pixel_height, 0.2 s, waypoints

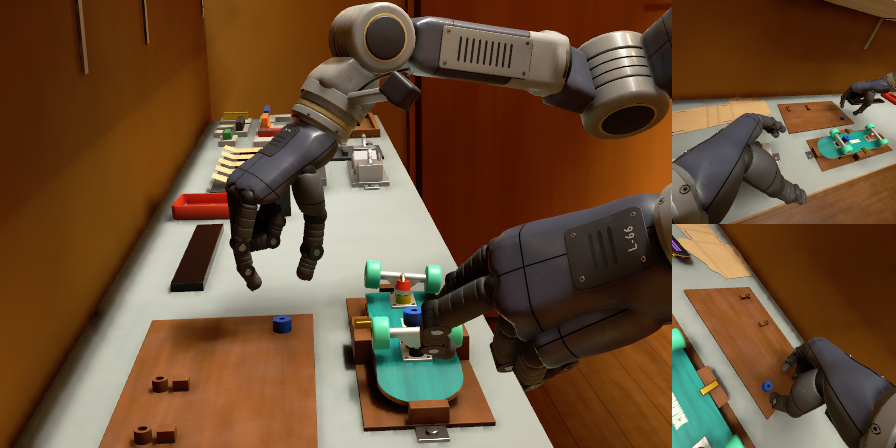R -62 271 861, 1 100 0, -89 0 -45, 22, tips 15 21 124, 15 72 125, 7 43 74, -10 40 66, -21 40 60. L 111 210 540, -3 71 71, 100 0 4, 92, tips 15 7 124, 24 -100 125, 7 -100 126, -10 -40 66, -22 -39 59. Base. Camera 331, -1 26 97, 100 3 0

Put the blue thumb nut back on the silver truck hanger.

R277280050501500501498t500503499i500496499m500500500r500500500l500500500 L531326121500500500501t500500500i500500500r500500500l500500500 B500500500
